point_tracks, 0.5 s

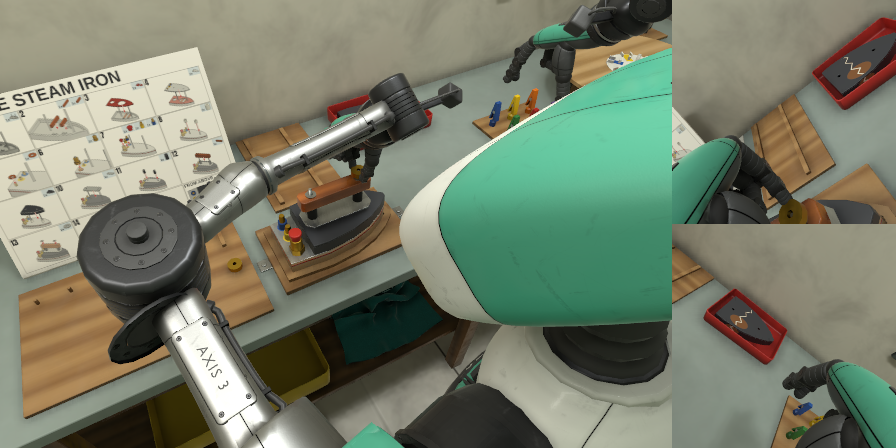R 330 -217 738, 2 66 75, -45 -66 59, 96, tips 15 -12 123, 24 106 124, 6 106 125, -10 40 66, -21 39 59. L 36 -93 754, -1 63 77, 48 68 -55, 10, tips 16 -28 124, 15 -62 125, 7 -44 67, -10 -40 59, -21 -40 54. Base. Camera 655, -2 -67 -75
0: (562.7, 17.4, 0.647)
1: (562.9, 109.0, 0.703)
2: (511.9, 74.3, 0.772)
3: (0.015, -0.012, 0.123)
4: (0.024, 0.106, 0.124)
5: (0.006, 0.106, 0.125)
6: (-0.010, 0.040, 0.066)
7: (-0.021, 0.039, 0.059)
10: (360.4, 108.3, 0.661)
11: (361.1, 173.3, 0.746)
12: (352.0, 162.3, 0.763)
13: (0.016, -0.028, 0.124)
14: (0.015, -0.062, 0.125)
15: (0.007, -0.044, 0.067)
16: (-0.010, -0.040, 0.059)
17: (-0.021, -0.040, 0.054)
base: (0.000, 0.000, 0.000)

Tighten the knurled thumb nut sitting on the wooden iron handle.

0: (562.5, 17.5, 0.647)
1: (562.8, 109.0, 0.703)
2: (511.8, 74.3, 0.772)
3: (0.015, -0.013, 0.123)
5: (0.006, 0.107, 0.125)
10: (356.8, 108.3, 0.662)
11: (354.1, 171.1, 0.750)
12: (359.9, 163.8, 0.760)
13: (0.017, -0.045, 0.119)
14: (0.018, -0.047, 0.120)
15: (0.007, -0.044, 0.063)
16: (-0.010, -0.041, 0.056)
17: (-0.021, -0.041, 0.052)
